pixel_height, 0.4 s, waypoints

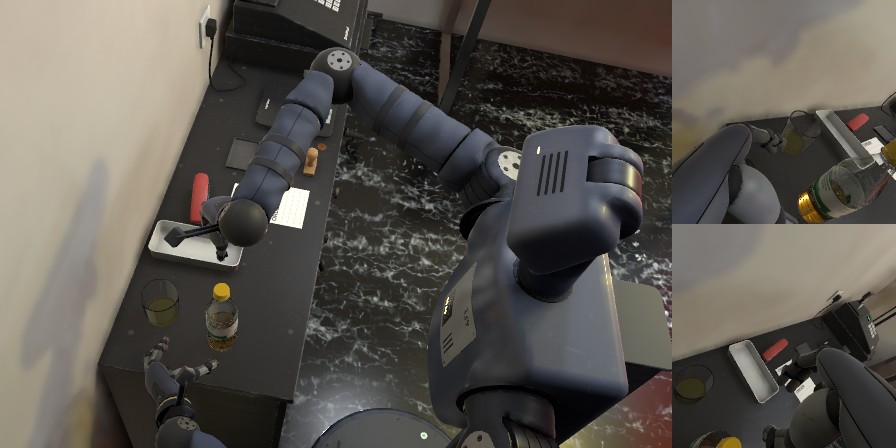R -90 966 660, -1 100 1, -36 -2 93, 46, tips 15 16 124, 23 77 125, 6 77 125, -10 40 66, -22 39 59. L -131 1150 515, 39 53 75, 92 -14 -38, 96, tips 15 8 124, 24 -103 125, 6 -102 126, -10 -40 66, -22 -39 59. Camera 1281, 11 80 60, 99 -14 0

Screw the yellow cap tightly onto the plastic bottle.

done
